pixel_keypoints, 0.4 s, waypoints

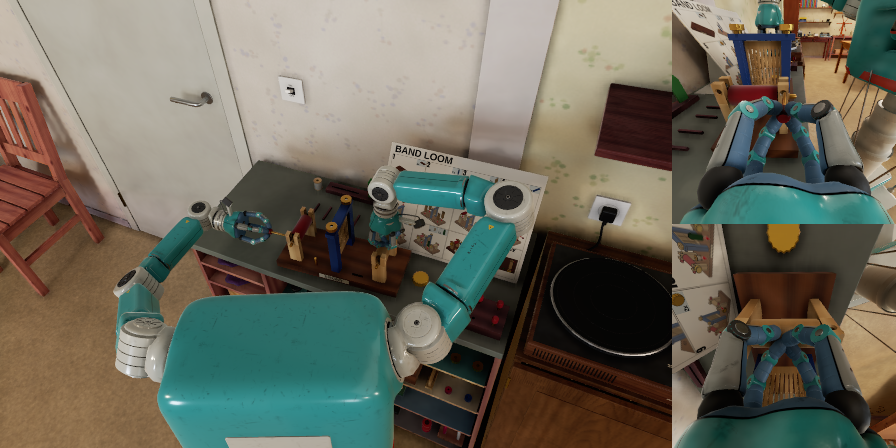R 133 52 1328, 8 68 73, -92 34 -21, 9, tips 0 -14 119, 6 0 115, 0 8 115, -4 0 114. L -194 20 1400, 94 20 -28, -29 1 -96, 9, tips 0 11 122, 12 0 122, 0 -12 122, -11 0 122. Base. Camera 1125, -8 -69 -72

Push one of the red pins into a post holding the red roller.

R547485507553529506542535505t500500501i509500505m500506505r492500506 L397497499432510503436510497t500477484i469500477m499534470r534500470 B500500500
